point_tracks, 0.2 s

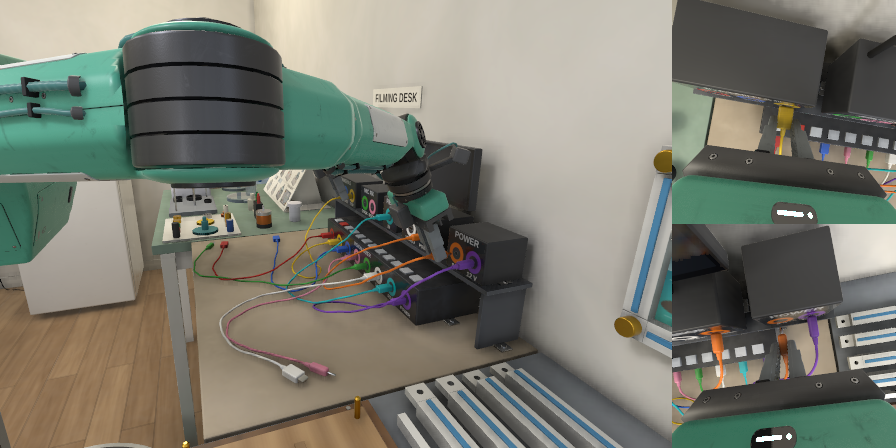R 172 47 681, 40 82 41, 35 28 -90, 12. L 17 -83 1114, 38 83 41, 36 27 -89, 20. Camera 400, 1 -96 -29
0: (412.6, 191.1, 0.632)
1: (429.3, 247.3, 0.695)
2: (439.8, 253.6, 0.667)
10: (324.4, 155.8, 1.065)
11: (343.8, 195.3, 1.096)
12: (338.5, 192.4, 1.132)

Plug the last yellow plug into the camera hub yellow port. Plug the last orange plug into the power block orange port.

0: (413.0, 191.5, 0.632)
1: (431.4, 248.8, 0.690)
2: (438.0, 252.7, 0.672)
10: (327.3, 155.7, 1.069)
11: (345.5, 194.1, 1.109)
12: (342.8, 192.7, 1.127)
